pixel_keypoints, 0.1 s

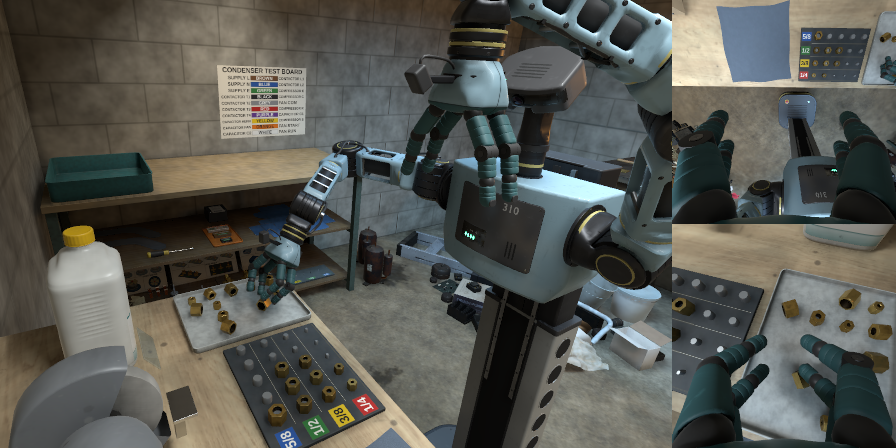R -167 157 927, -44 89 -13, -74 -28 61, 34, tips 19 -25 131, 19 25 131, -19 25 131, -19 -25 131. L 145 -58 493, -5 92 38, -52 -35 78, 112, tips 19 66 131, 19 -66 131, -19 -66 131, -19 66 131. Base. Camera 581, 5 -92 -38

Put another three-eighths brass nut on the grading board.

R442517553424587554410572560t500500500i500499500m500500500r500500500 L634273501 B500500500
